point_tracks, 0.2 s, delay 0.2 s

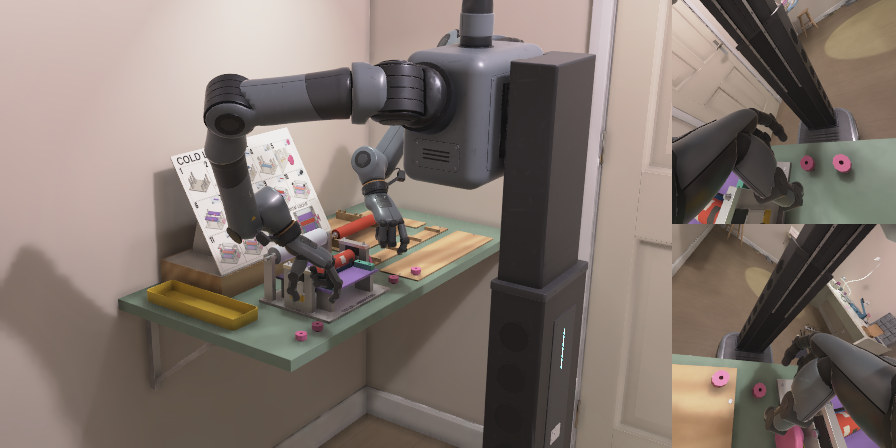R 133 61 2136, 0 95 31, 35 29 -89, 40, tips 17 5 121, 27 80 114, 6 44 75, -13 40 67. L -44 156 1887, 0 95 31, -100 -2 6, 41, tips 17 -6 121, 27 -83 119, 6 -43 75, -13 -40 66. Base. Camera 799, 0 -95 -31
0: (390.5, 200.7, 2.098)
1: (384.6, 244.1, 2.163)
2: (394.6, 251.9, 2.109)
3: (0.017, 0.005, 0.121)
4: (0.027, 0.080, 0.114)
5: (0.006, 0.044, 0.075)
6: (-0.013, 0.040, 0.067)
10: (314.2, 242.7, 1.851)
11: (300.4, 295.1, 1.889)
12: (328.6, 295.9, 1.885)
13: (0.017, -0.006, 0.121)
14: (0.027, -0.083, 0.119)
15: (0.006, -0.043, 0.075)
16: (-0.013, -0.040, 0.066)
base: (0.000, 0.000, 0.000)

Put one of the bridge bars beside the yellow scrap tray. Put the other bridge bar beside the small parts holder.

0: (375.4, 184.4, 2.084)
1: (375.5, 229.7, 2.140)
2: (374.2, 234.9, 2.103)
3: (0.017, 0.023, 0.107)
4: (0.025, 0.070, 0.109)
5: (0.006, 0.043, 0.076)
6: (-0.013, 0.040, 0.066)
10: (306.4, 219.5, 1.874)
11: (298.3, 273.5, 1.903)
12: (316.3, 270.6, 1.919)
13: (0.017, -0.020, 0.110)
14: (0.027, -0.076, 0.109)
15: (0.006, -0.043, 0.074)
